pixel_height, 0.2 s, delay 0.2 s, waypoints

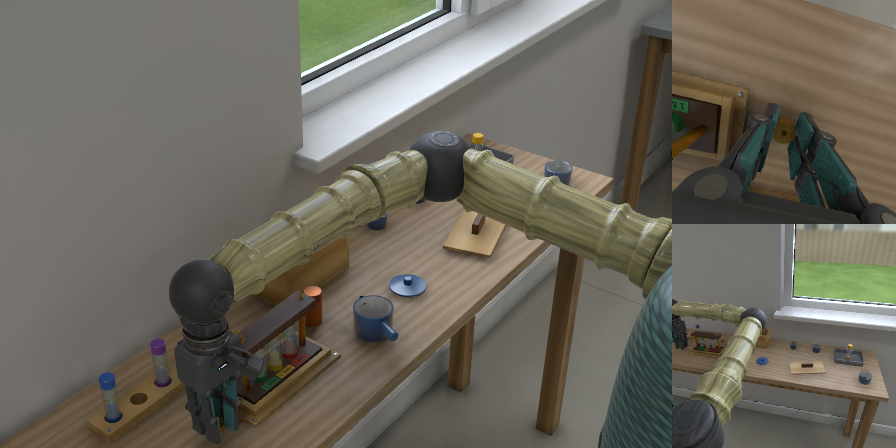R -186 965 1025, 0 100 0, -66 0 -76, 23. Camera 1001, -1 52 85, 100 1 0

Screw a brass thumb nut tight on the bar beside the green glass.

R209372126500452500496
